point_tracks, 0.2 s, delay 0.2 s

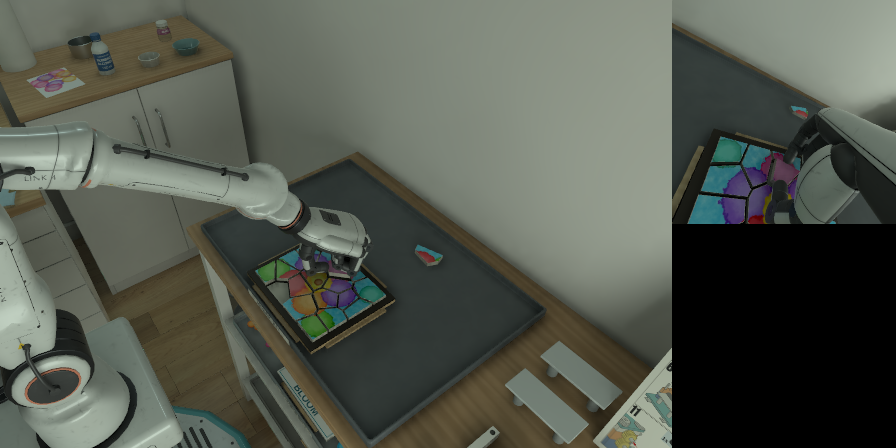R 3 95 1041, 3 74 68, 96 -20 18, 17, tips 25 40 155, 25 91 157, 9 65 89, -15 61 80, -31 59 72. Base. Camera 807, -3 -74 -68
0: (334.7, 226.5, 0.960)
1: (327.7, 270.6, 1.038)
2: (344.9, 266.8, 1.045)
3: (0.025, 0.040, 0.155)
4: (0.025, 0.091, 0.157)
5: (0.009, 0.065, 0.089)
6: (-0.015, 0.061, 0.080)
7: (-0.031, 0.059, 0.072)
base: (0.000, 0.000, 0.000)

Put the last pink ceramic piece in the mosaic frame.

0: (334.8, 229.5, 0.965)
1: (331.3, 272.4, 1.044)
2: (341.4, 270.1, 1.048)
3: (0.025, 0.046, 0.152)
4: (0.026, 0.087, 0.154)
5: (0.009, 0.064, 0.089)
7: (-0.030, 0.059, 0.073)
